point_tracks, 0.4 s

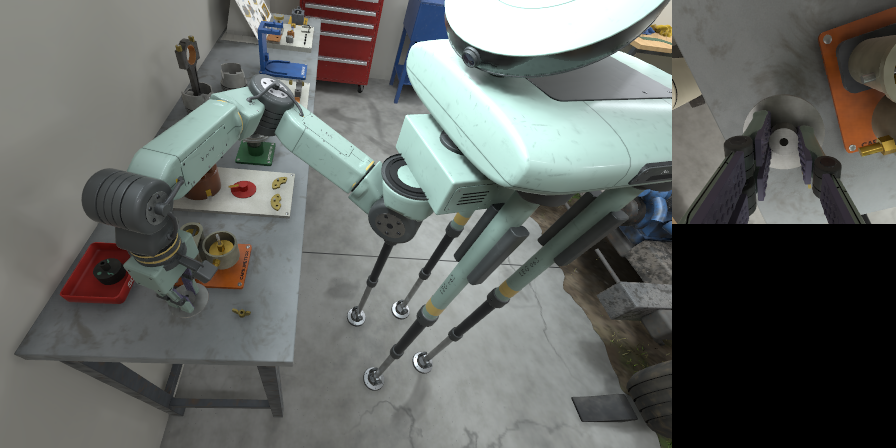R -275 128 549, -12 63 76, 31 -71 63, 21. Base. Camera 1500, 11 -63 -77
0: (163.5, 257.5, 0.457)
1: (177.2, 303.4, 0.536)
2: (191.5, 283.9, 0.562)
base: (0.000, 0.000, 0.000)

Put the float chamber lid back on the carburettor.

0: (167.4, 198.9, 0.428)
1: (183.2, 254.4, 0.510)
2: (194.9, 239.9, 0.530)
